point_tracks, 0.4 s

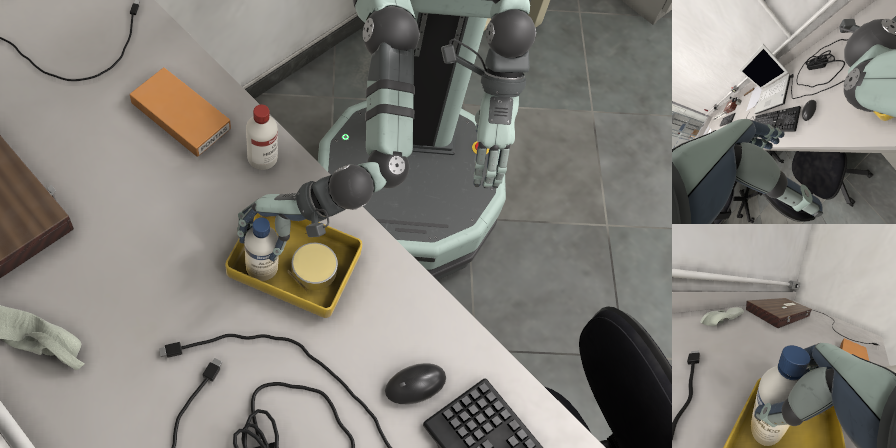R -132 33 1565, -40 78 48, -83 -53 17, 46, tips 13 6 105, 17 62 105, 3 66 105, -11 63 102. L 226 -109 1474, -5 48 88, 6 -87 48, 81, tips 13 10 103, 18 -89 104, 3 -89 105, -11 -90 102. Camera 2389, 5 -48 -87
0: (282.8, 184.8, 1.508)
1: (272.2, 253.3, 1.559)
2: (239.7, 232.3, 1.570)
3: (0.013, 0.006, 0.105)
4: (0.017, 0.062, 0.105)
5: (0.003, 0.066, 0.105)
6: (-0.011, 0.063, 0.102)
10: (495.0, 108.7, 1.369)
11: (479.1, 127.2, 1.498)
12: (480.0, 181.0, 1.450)
13: (0.013, 0.010, 0.103)
14: (0.018, -0.089, 0.104)
15: (0.003, -0.089, 0.105)
16: (-0.011, -0.090, 0.102)

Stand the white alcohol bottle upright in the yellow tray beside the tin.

0: (282.8, 184.9, 1.508)
1: (272.8, 253.8, 1.559)
2: (239.2, 232.1, 1.570)
3: (0.013, 0.004, 0.105)
4: (0.017, 0.064, 0.105)
5: (0.003, 0.067, 0.105)
6: (-0.011, 0.064, 0.102)
10: (495.0, 108.7, 1.369)
11: (479.1, 127.3, 1.498)
12: (480.0, 181.1, 1.450)
